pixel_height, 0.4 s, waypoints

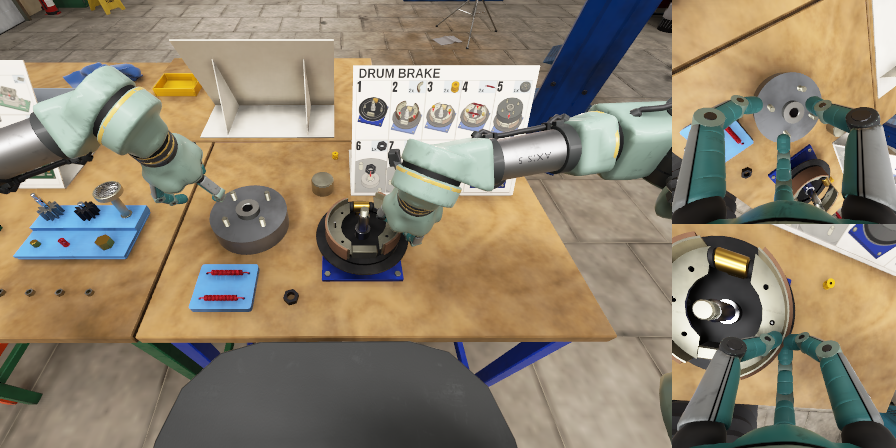R 131 457 369, 8 91 40, 97 3 -24, 0, tips 0 -10 145, 4 5 144, -6 5 143. L -260 403 416, -4 91 42, -8 -42 90, 56, tips 0 36 147, 31 -18 146, -31 -18 147. Base. Head 0 51. Camera 568, 0 78 63, 100 0 0

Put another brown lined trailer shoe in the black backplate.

R400230091500500500532t500528481i471480470m529482472 L198187165500500500501t500500500i500500501m500500500 B500500500
